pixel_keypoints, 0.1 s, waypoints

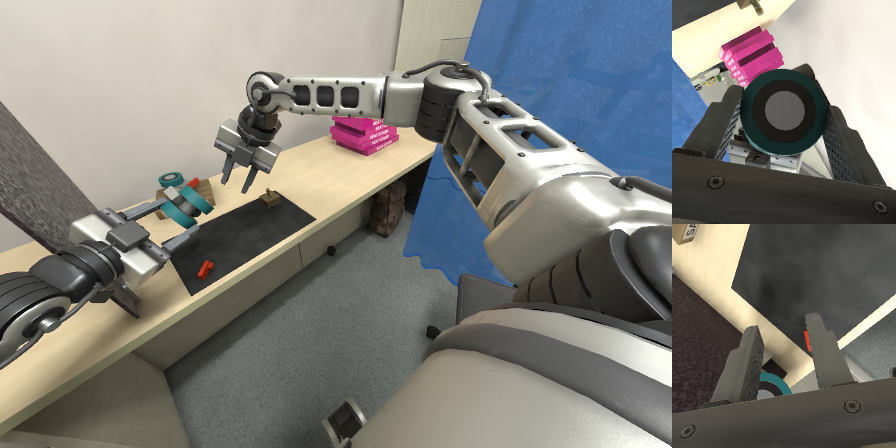R -224 -92 501, -53 64 55, 85 41 34, 34. L -300 -11 419, 23 -49 84, -69 -69 -22, 61. Base. Camera 439, 0 -75 -67

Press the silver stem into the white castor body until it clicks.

R417377567400433599422443591 L266543473326463479353511488 B500500500
